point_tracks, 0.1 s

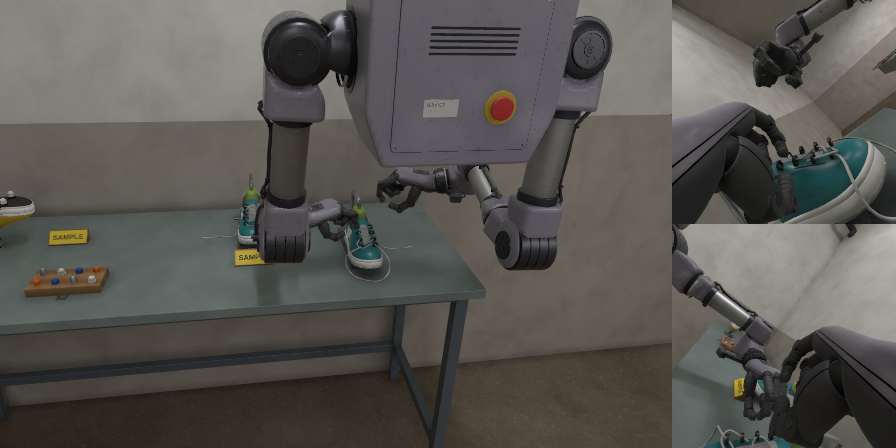R 123 -51 1255, -66 65 38, -74 -64 -19, 6, tips 16 31 108, 22 62 110, 5 44 74, -11 40 66, -27 38 59. L 35 19 1333, 62 50 60, -70 71 13, 8, tips 15 -30 108, 22 -63 109, 5 -43 74, -11 -40 66, -27 -37 60. Base. Camera 1496, 3 -90 -43
0: (417.4, 170.3, 1.209)
1: (387.1, 206.3, 1.257)
2: (379.5, 199.6, 1.252)
3: (0.016, 0.031, 0.108)
4: (0.022, 0.062, 0.110)
5: (0.005, 0.044, 0.074)
6: (-0.011, 0.040, 0.066)
7: (-0.027, 0.038, 0.059)
10: (319.5, 206.9, 1.261)
11: (344.5, 233.8, 1.334)
12: (351.7, 226.6, 1.331)
13: (0.015, -0.030, 0.108)
14: (0.022, -0.063, 0.109)
15: (0.005, -0.043, 0.074)
16: (-0.011, -0.040, 0.066)
17: (-0.027, -0.037, 0.060)
base: (0.000, 0.000, 0.000)

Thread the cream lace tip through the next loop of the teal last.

0: (417.3, 170.2, 1.209)
1: (387.0, 206.3, 1.257)
2: (379.5, 199.5, 1.253)
10: (320.5, 205.5, 1.262)
11: (345.4, 234.5, 1.330)
12: (352.7, 227.6, 1.327)
13: (0.015, -0.031, 0.108)
16: (-0.012, -0.040, 0.065)
